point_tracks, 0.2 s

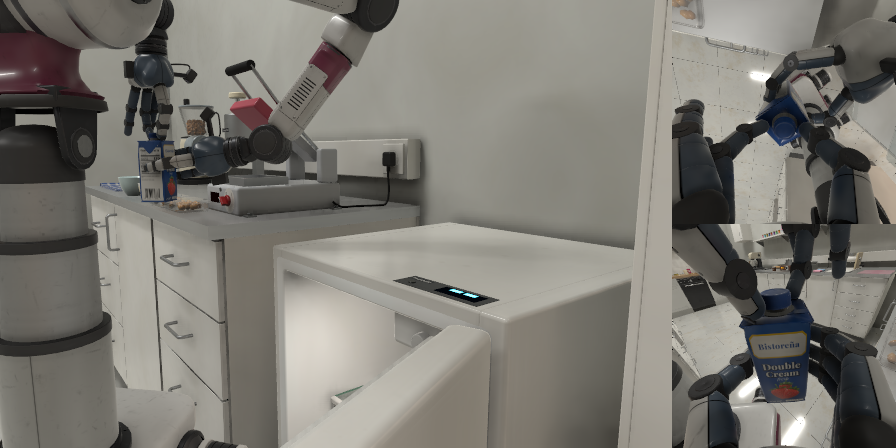R -352 -117 1013, -97 15 19, 17 -15 97, 50, tips 0 -37 145, 23 30 147, 0 30 147, -23 31 147. L -362 -186 1003, 0 99 15, 67 11 -74, 34, tips 0 27 145, 23 -91 138, 0 -25 146, -23 -91 138. Camera 1039, -1 -99 -15
0: (216.2, 154.5, 0.990)
1: (152.7, 165.9, 0.980)
2: (170.1, 164.6, 1.047)
3: (0.000, -0.037, 0.145)
4: (0.023, 0.030, 0.147)
5: (0.000, 0.030, 0.147)
6: (-0.023, 0.031, 0.147)
10: (151.3, 68.7, 0.985)
11: (160.4, 130.2, 0.983)
12: (149.6, 130.8, 1.023)
13: (0.000, 0.027, 0.145)
14: (0.023, -0.091, 0.138)
15: (0.000, -0.025, 0.146)
16: (-0.023, -0.091, 0.138)

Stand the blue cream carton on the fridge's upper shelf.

0: (216.2, 154.3, 0.990)
1: (154.6, 165.4, 0.987)
2: (168.3, 164.4, 1.040)
3: (0.000, -0.012, 0.138)
4: (0.023, 0.015, 0.143)
5: (0.000, 0.015, 0.143)
6: (-0.023, 0.017, 0.144)
10: (151.3, 68.7, 0.985)
11: (160.7, 130.1, 0.982)
12: (149.3, 130.8, 1.024)
13: (0.000, 0.028, 0.145)
14: (0.023, -0.101, 0.130)
15: (0.000, -0.026, 0.146)
16: (-0.023, -0.101, 0.130)
